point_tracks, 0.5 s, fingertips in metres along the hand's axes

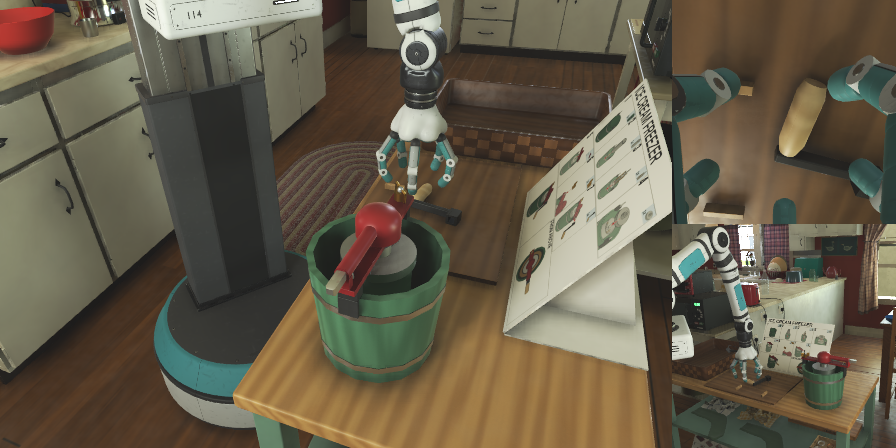R 163 -102 1014, 4 82 57, 37 52 -77, 96, tips 0 -56 147, 53 -17 146, 33 45 146, -32 45 147, -53 -17 146. Camera 572, -4 -82 -57
0: (418.3, 117.1, 0.946)
1: (401.7, 160.7, 1.059)
2: (429.8, 185.9, 0.970)
3 thumb: (0.000, -0.056, 0.147)
4 index: (0.053, -0.017, 0.146)
5 middle: (0.033, 0.045, 0.146)
6 ring: (-0.032, 0.045, 0.147)
7 little: (-0.053, -0.017, 0.146)

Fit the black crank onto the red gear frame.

0: (417.6, 134.9, 0.966)
1: (401.9, 176.3, 1.077)
2: (428.2, 201.4, 0.991)
3 thumb: (0.000, -0.053, 0.147)
4 index: (0.049, -0.016, 0.146)
5 middle: (0.030, 0.042, 0.146)
6 ring: (-0.030, 0.042, 0.147)
7 little: (-0.049, -0.016, 0.146)
